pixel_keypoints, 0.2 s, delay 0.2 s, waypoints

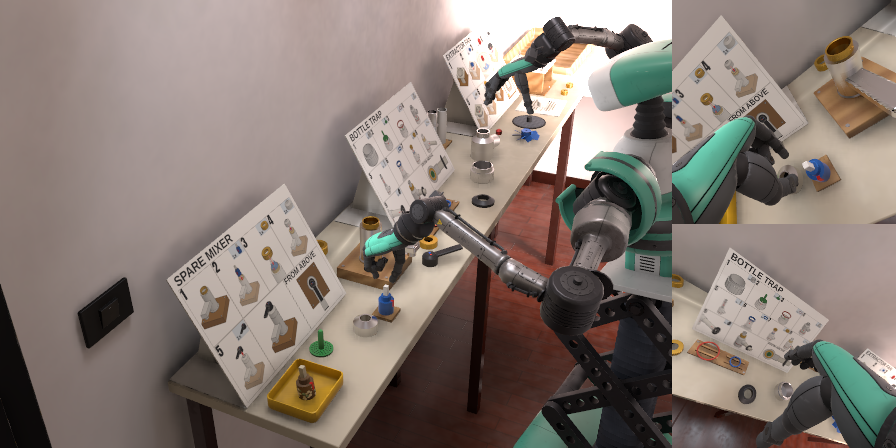R 437 -301 1940, 3 86 51, -78 -29 55, 96, tips 15 -12 123, 21 106 124, 4 106 125, -13 107 122, -28 104 102. L 105 112 1674, 3 86 51, 89 20 -40, 13, tips 15 -27 124, 15 -66 126, 6 -43 74, -10 -40 66, -21 -40 59. Camera 1071, -3 -86 -51

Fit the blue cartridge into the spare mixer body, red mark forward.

R674253500691329499650314500 L549507507555579508543575506t500500500i500500500m500500499r500500500l499500499
